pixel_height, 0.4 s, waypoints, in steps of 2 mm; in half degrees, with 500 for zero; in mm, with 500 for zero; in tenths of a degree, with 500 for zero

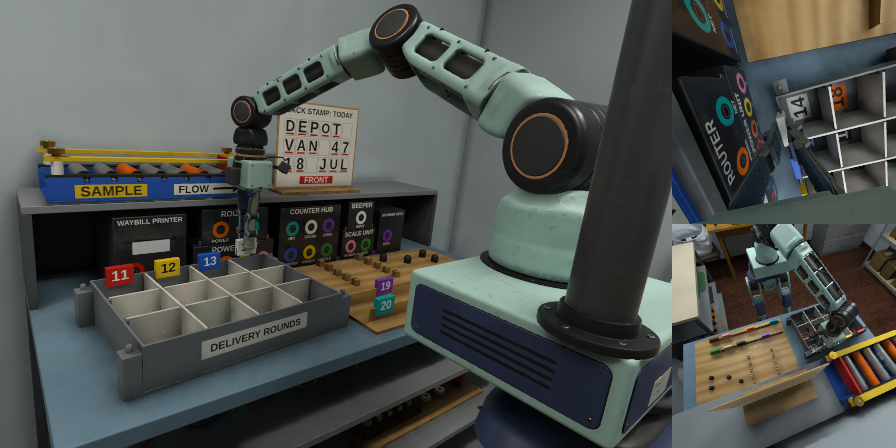R -181 273 940, 0 100 -1, 67 0 -74, 11. Base. Camera 1171, 2 23 97, 100 -9 0

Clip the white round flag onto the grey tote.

R246244443500500500490 B500500500
